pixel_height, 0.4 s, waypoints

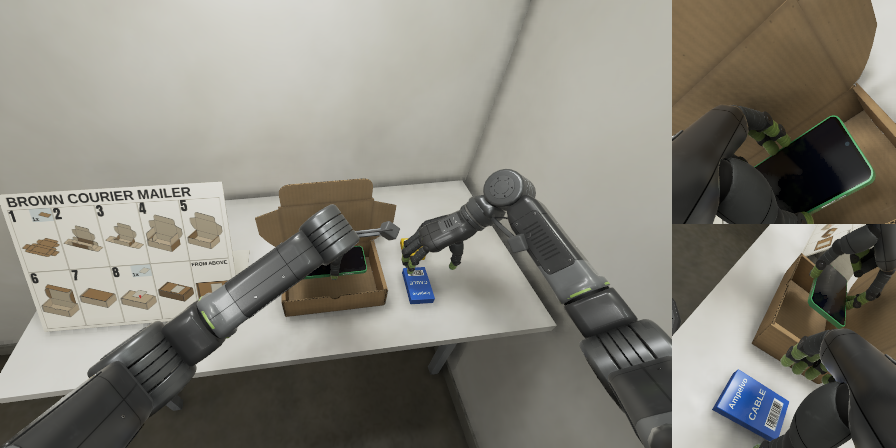R 210 568 421, 0 100 0, -100 0 -7, 81, tips 15 -1 125, 21 95 126, 4 95 125, -12 96 122, -27 93 108. L -9 549 427, 0 100 0, 13 0 -99, 65, tips 14 -6 124, 24 -86 125, 6 -86 125, -10 -43 56, -22 -42 51. Base. Head -7 46. Camera 661, 0 72 70, 100 0 0

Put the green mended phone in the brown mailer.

R425273064500500500501t500500500i500500500m500500500r500500500l499504498 L331265076500500500485t502478498i499510499m500512498r500500500l501500500 B500500500 E500500
